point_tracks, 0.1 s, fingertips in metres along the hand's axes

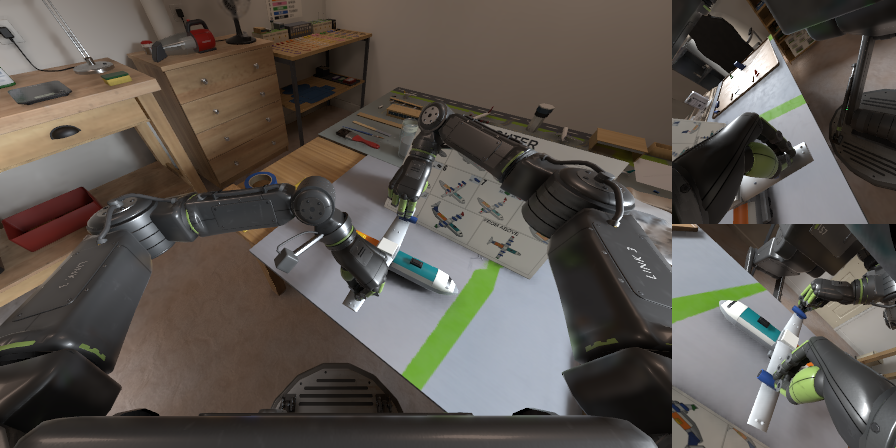R 184 -31 589, 0 65 76, -54 64 -55, 0, tips 15 40 124, 23 50 125, 6 48 123, -10 41 61, -21 40 55. L 48 140 462, 1 65 76, -85 -40 35, 0, tips 15 -43 124, 24 -49 125, 5 -48 124, -10 -43 57, -22 -41 52. Base. Head 0 49. Camera 532, 0 -65 -76
0: (417.8, 173.9, 0.498)
1: (406.5, 209.0, 0.594)
2: (403.7, 213.7, 0.583)
3 thumb: (0.015, 0.040, 0.124)
4 index: (0.023, 0.050, 0.125)
5 middle: (0.006, 0.048, 0.123)
6 ring: (-0.010, 0.041, 0.061)
7 little: (-0.021, 0.040, 0.055)
10: (363.7, 260.5, 0.370)
11: (354.1, 288.5, 0.465)
12: (362.8, 293.4, 0.458)
13 thumb: (0.015, -0.043, 0.124)
14 index: (0.024, -0.049, 0.125)
15 middle: (0.005, -0.048, 0.124)
16 ring: (-0.010, -0.043, 0.057)
17 little: (-0.022, -0.041, 0.052)
base: (0.000, 0.000, 0.000)
head: (-0.001, 0.860)

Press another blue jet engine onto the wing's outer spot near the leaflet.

0: (415.8, 179.8, 0.510)
1: (405.3, 213.4, 0.607)
2: (402.6, 218.0, 0.596)
3 thumb: (0.016, 0.048, 0.122)
4 index: (0.022, 0.047, 0.124)
5 middle: (0.006, 0.046, 0.123)
10: (362.5, 265.5, 0.381)
11: (353.0, 292.1, 0.476)
12: (361.4, 296.9, 0.469)
13 thumb: (0.016, -0.057, 0.118)
14 index: (0.022, -0.042, 0.122)
15 middle: (0.005, -0.043, 0.121)
16 ring: (-0.010, -0.043, 0.056)
17 little: (-0.021, -0.041, 0.052)
